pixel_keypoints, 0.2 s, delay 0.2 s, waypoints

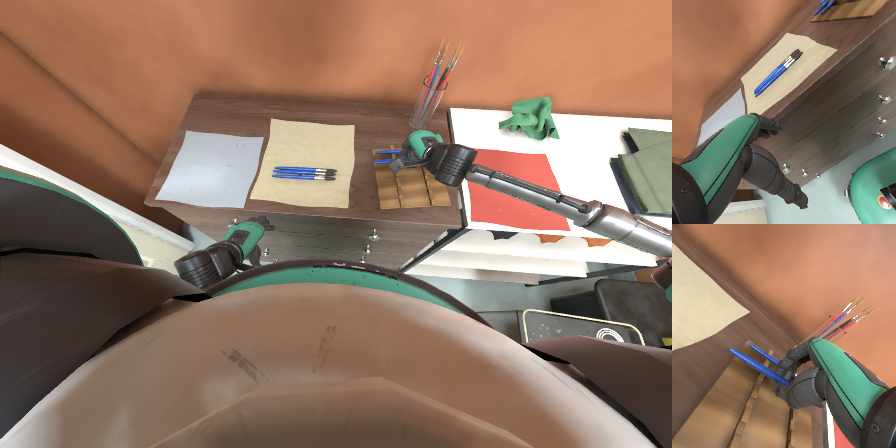R 198 -178 622, -1 16 99, -5 -99 16, 7, tips 15 35 124, 24 57 125, 7 57 125, -10 41 57, -22 41 51. L -184 61 573, 0 38 92, -15 91 -38, 96, tips 15 12 123, 21 -106 124, 4 -106 125, -13 -107 122, -28 -104 102. Base. Head 9 66. Camera 720, -1 -38 -92

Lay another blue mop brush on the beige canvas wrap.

R551364478541405483540396481t501514495i498494497m499493497r500501499l500500499 L410510500 B500500500 E499500
